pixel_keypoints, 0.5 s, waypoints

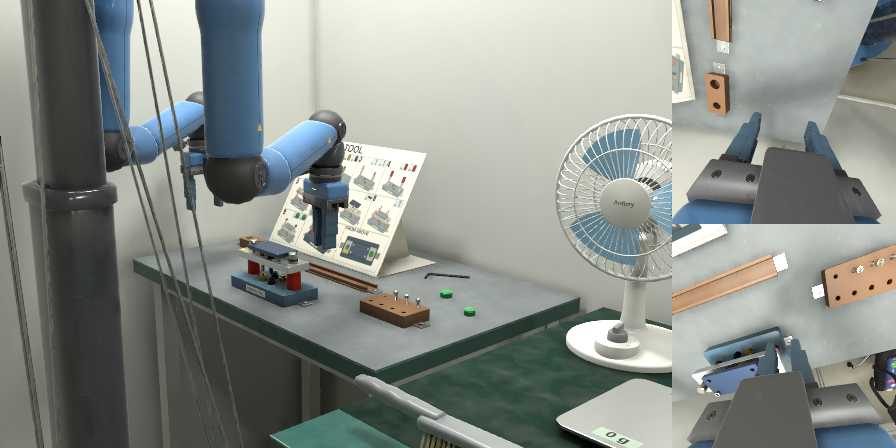R -22 34 1563, -1 97 23, 53 20 -82, 21. L -309 -49 1849, 1 97 22, -77 15 -62, 63. Base. Camera 511, 0 -97 -23

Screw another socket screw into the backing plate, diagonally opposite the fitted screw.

R526450477516539467537540487 L367392500 B500500500
